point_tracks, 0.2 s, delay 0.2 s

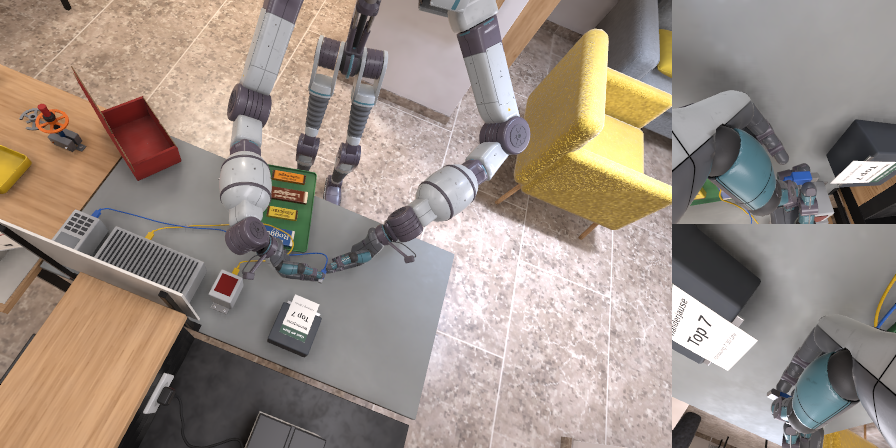R -55 152 1150, 95 30 13, -22 30 93, 0, tips 22 44 153, 25 71 155, 9 55 79. L -12 129 1171, -88 34 -33, 23 -30 -93, 12, tips 21 -35 153, 23 -81 155, 9 -54 93. Base. Camera 1992, 18 -40 -90
0: (276.7, 263.2, 1.135)
1: (316.8, 274.3, 1.141)
2: (315.6, 275.5, 1.160)
3: (0.022, 0.044, 0.153)
4: (0.025, 0.071, 0.155)
5: (0.009, 0.055, 0.079)
10: (365.4, 251.6, 1.211)
11: (332.3, 265.4, 1.157)
12: (329.9, 267.4, 1.186)
13: (0.021, -0.035, 0.153)
14: (0.023, -0.081, 0.155)
15: (0.009, -0.054, 0.093)
base: (0.000, 0.000, 0.000)

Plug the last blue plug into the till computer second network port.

0: (276.6, 263.2, 1.135)
1: (316.8, 274.3, 1.141)
2: (315.5, 275.5, 1.160)
3: (0.025, 0.058, 0.148)
4: (0.027, 0.056, 0.149)
5: (0.009, 0.056, 0.079)
10: (358.0, 252.8, 1.206)
11: (324.6, 267.0, 1.150)
12: (322.5, 269.2, 1.179)
14: (0.023, -0.080, 0.155)
15: (0.008, -0.054, 0.092)
